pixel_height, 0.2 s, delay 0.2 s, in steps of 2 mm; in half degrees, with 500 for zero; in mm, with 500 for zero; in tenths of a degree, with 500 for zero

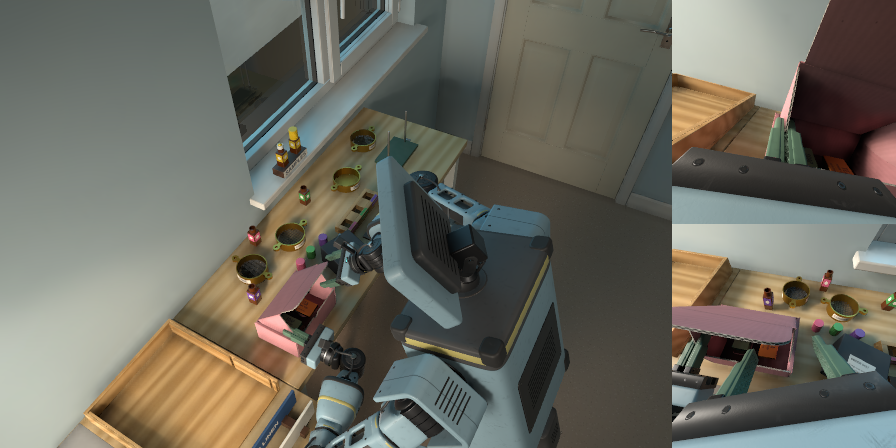R -99 1318 996, -70 65 28, 19 -21 96, 76. L -217 1407 853, -87 -8 48, 49 -3 87, 2. Base. Camera 2362, -4 75 67, 100 6 0

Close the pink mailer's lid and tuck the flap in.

R325259553518464473500 L287331477500500499498 B500500500
